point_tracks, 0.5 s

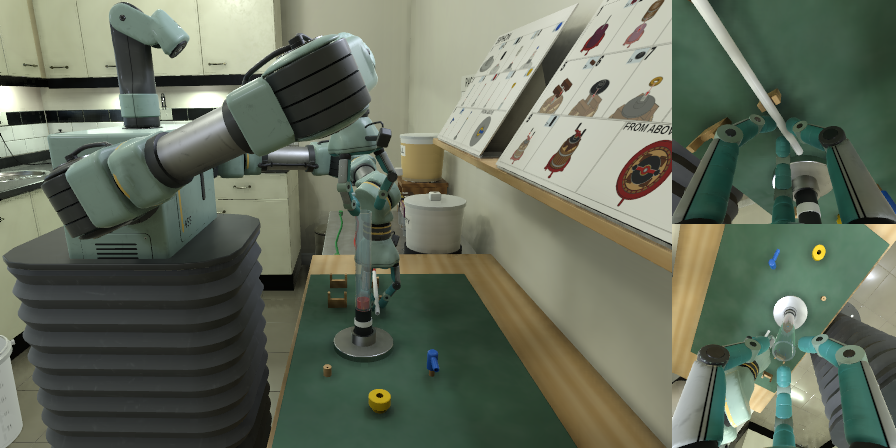R 47 -35 781, 13 96 24, -99 12 6, 38, tips 0 -27 146, 24 14 146, -23 13 147. L 89 170 972, 1 96 27, 100 -1 -3, 15, tips 0 11 148, 15 -10 147, -15 -10 147. Base. Camera 1324, -2 -96 -27
0: (353.5, 134.5, 0.752)
1: (378.0, 201.1, 0.779)
2: (345.2, 205.1, 0.782)
3: (0.000, -0.027, 0.146)
4: (0.024, 0.014, 0.146)
5: (-0.023, 0.013, 0.147)
10: (375.9, 248.6, 0.939)
11: (383.4, 300.2, 0.971)
12: (367.3, 300.2, 0.972)
13: (0.000, 0.011, 0.148)
14: (0.015, -0.010, 0.147)
15: (-0.015, -0.010, 0.147)
base: (0.000, 0.000, 0.000)

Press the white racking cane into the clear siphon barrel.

0: (374.7, 109.1, 0.679)
1: (400.2, 183.7, 0.711)
2: (359.5, 188.0, 0.709)
3: (0.000, -0.031, 0.146)
4: (0.027, 0.015, 0.146)
5: (-0.027, 0.016, 0.147)
10: (376.1, 210.9, 0.926)
11: (377.4, 267.9, 0.934)
12: (367.7, 267.2, 0.935)
13: (0.000, 0.002, 0.143)
14: (0.012, -0.004, 0.146)
15: (-0.014, -0.004, 0.146)
